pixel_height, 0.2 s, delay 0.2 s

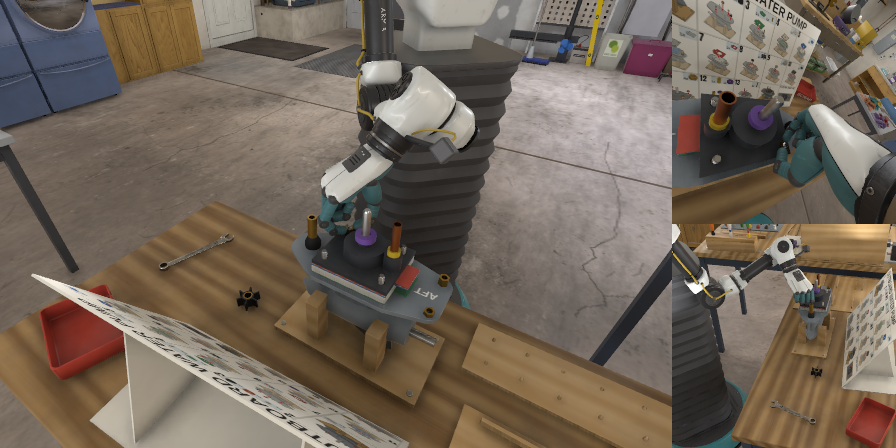R 23 371 463, -1 100 -1, -94 -1 -34, 3, tips 17 33 107, 18 59 108, 6 43 74, -10 40 66, -21 39 60. Base. Camera 562, 1 61 79, 100 -1 0

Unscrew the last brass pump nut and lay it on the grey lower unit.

R347232191500429500497t502516491i504484491m500500495r500500495l501500497 B500500500
